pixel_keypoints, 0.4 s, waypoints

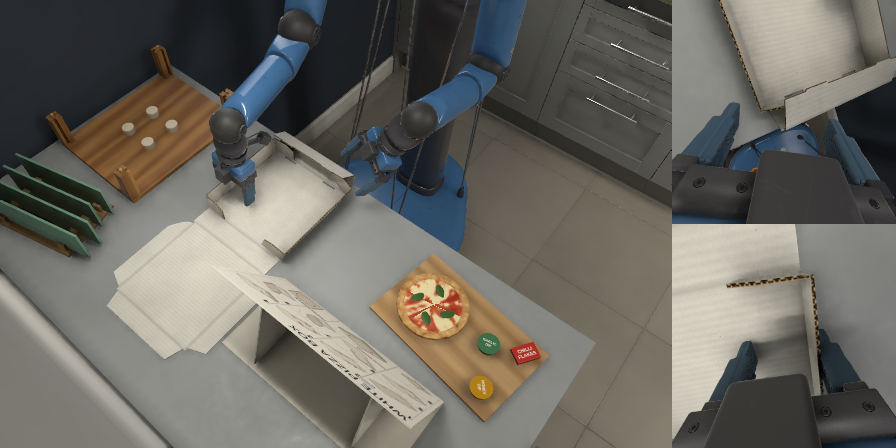R -237 -79 1377, -5 57 82, -77 -54 33, 66. L 45 -121 1321, -56 41 72, -32 -91 26, 94. Base. Camera 1109, -1 -56 -83

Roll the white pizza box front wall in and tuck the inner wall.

R399406507416469507389437507 L541389527504399526518460520 B500500500
